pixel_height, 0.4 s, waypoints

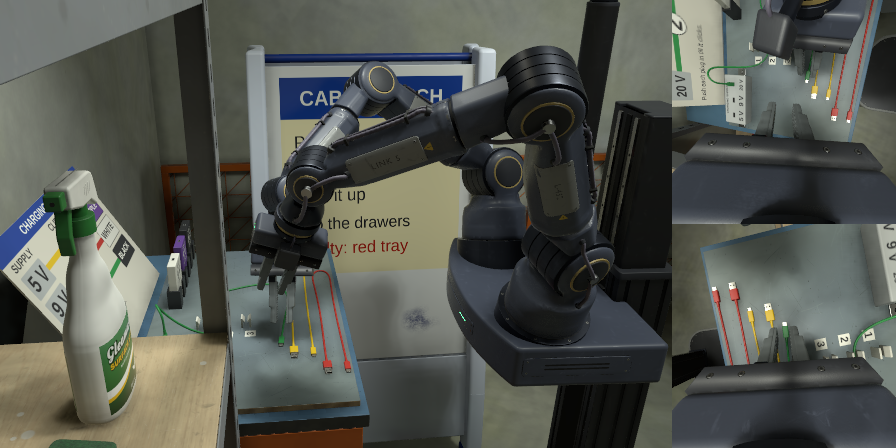R -96 567 928, -1 88 -47, -100 0 1, 17. L -101 459 852, -32 91 27, 95 31 10, 23. Base. Camera 630, 0 38 92, 100 0 0

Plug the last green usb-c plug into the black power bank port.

R280332026500495500500 L272283170500500500500 B500500500
